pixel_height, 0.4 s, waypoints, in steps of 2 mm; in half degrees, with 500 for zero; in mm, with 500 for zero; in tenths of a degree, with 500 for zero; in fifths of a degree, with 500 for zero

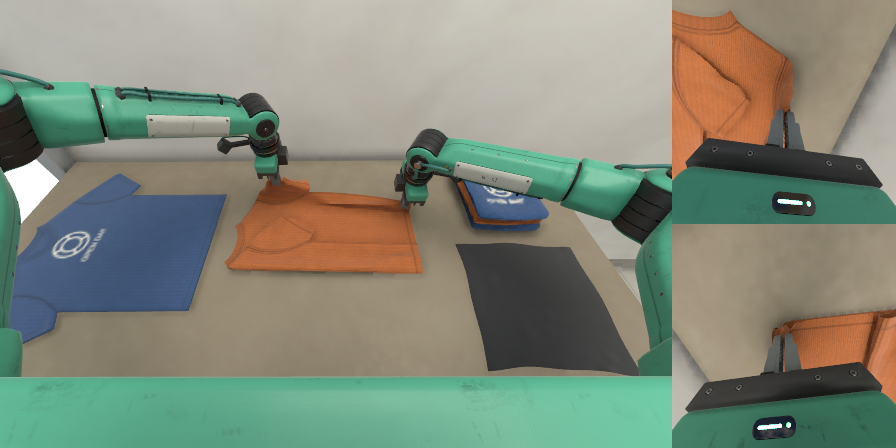R 194 567 514, -1 99 17, 1 17 -99, 4. L -163 510 548, -1 99 16, -1 -16 99, 4. Base. Head 0 52. Camera 1406, 0 79 61, 100 0 0

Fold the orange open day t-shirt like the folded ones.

R405206420518500500496 L272194450518500500496 B500500500
